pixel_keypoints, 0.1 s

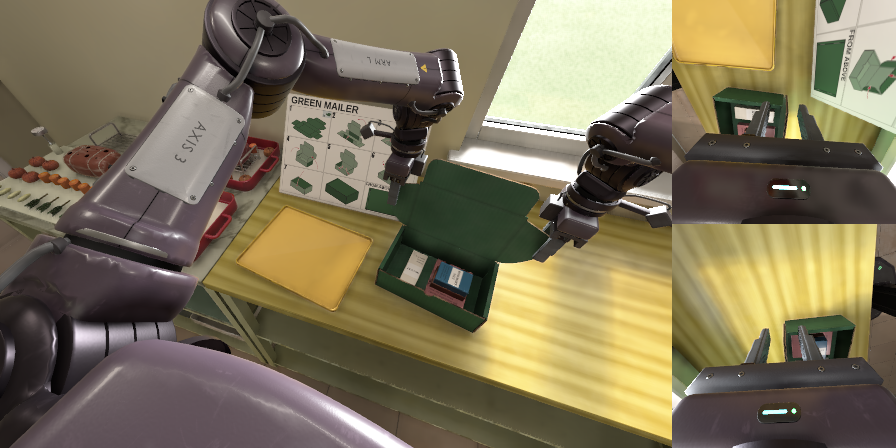R 419 47 551, -1 67 74, -52 63 -58, 40. L 144 -73 653, -1 67 74, 47 -65 60, 40. Base. Head 30 49. Camera 1474, 0 -66 -76

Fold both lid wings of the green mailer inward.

R744470503704528482703538524 L568389503559450484557458521 B500500500 E499500
